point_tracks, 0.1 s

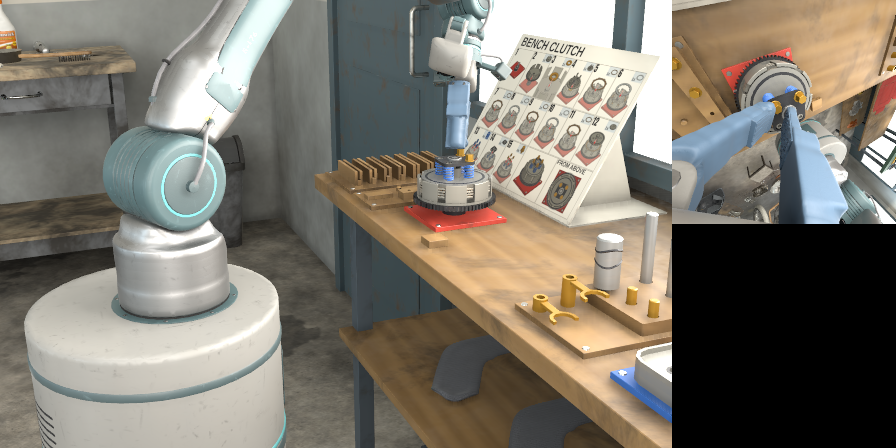R 202 -138 1421, -8 99 -11, -22 -13 -97, 13. Base. Camera 437, -3 -95 -31
0: (459.6, 72.0, 1.435)
1: (455.6, 143.3, 1.437)
2: (454.0, 138.9, 1.405)
base: (0.000, 0.000, 0.000)

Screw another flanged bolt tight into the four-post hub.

0: (455.5, 75.6, 1.435)
1: (454.3, 147.0, 1.438)
2: (454.8, 142.9, 1.405)
